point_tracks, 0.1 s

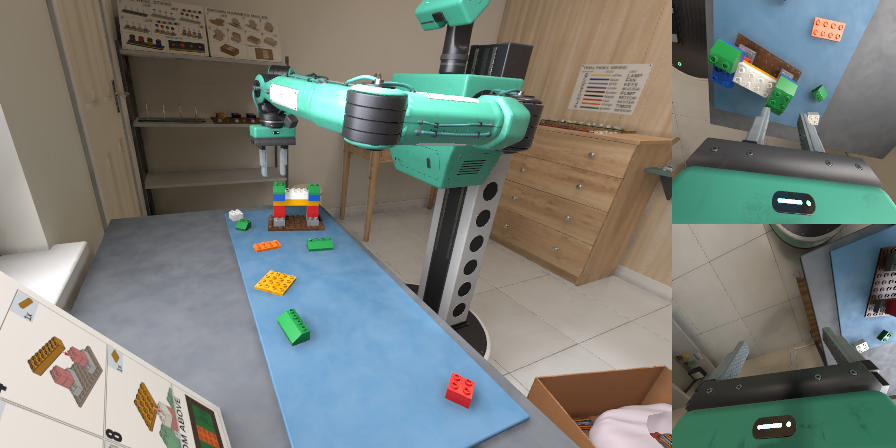R -189 -279 1120, -7 91 42, 24 42 -88, 110. L -172 -146 892, -6 91 40, -88 15 -46, 41. Base. Camera 401, 6 -91 -40
0: (280.4, 105.9, 1.070)
1: (278.8, 138.9, 1.177)
2: (282.3, 146.4, 1.063)
10: (271.9, 125.0, 0.843)
11: (261.8, 170.8, 0.877)
12: (283.3, 169.3, 0.906)
base: (0.000, 0.000, 0.000)

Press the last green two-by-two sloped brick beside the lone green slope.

0: (280.5, 105.9, 1.070)
1: (278.9, 138.9, 1.177)
2: (282.4, 146.5, 1.063)
10: (267.7, 125.5, 0.838)
11: (258.7, 172.5, 0.863)
12: (278.1, 169.2, 0.907)
